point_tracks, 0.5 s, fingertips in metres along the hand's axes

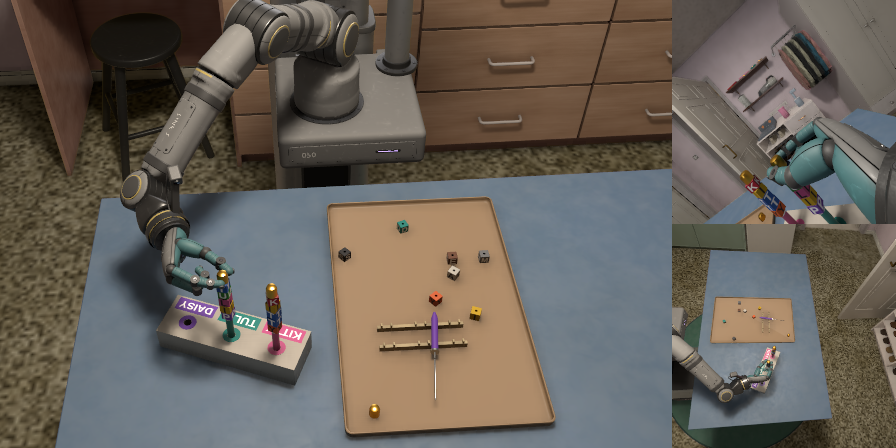R -161 74 1100, 92 31 -23, -39 66 -65, 5, tips 13 26 105, 13 51 106, 5 37 62. Base. Camera 1852, 0 -70 -71
0: (145.5, 248.4, 1.128)
1: (224.2, 269.6, 1.108)
2: (215.5, 282.3, 1.092)
3 thumb: (0.013, 0.026, 0.105)
4 index: (0.013, 0.051, 0.106)
5 middle: (0.005, 0.037, 0.062)
base: (0.000, 0.000, 0.000)

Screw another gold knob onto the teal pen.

0: (177.5, 223.2, 1.164)
1: (227.7, 270.9, 1.106)
2: (214.7, 277.9, 1.097)
3 thumb: (0.013, 0.029, 0.104)
4 index: (0.013, 0.050, 0.105)
5 middle: (0.005, 0.037, 0.063)
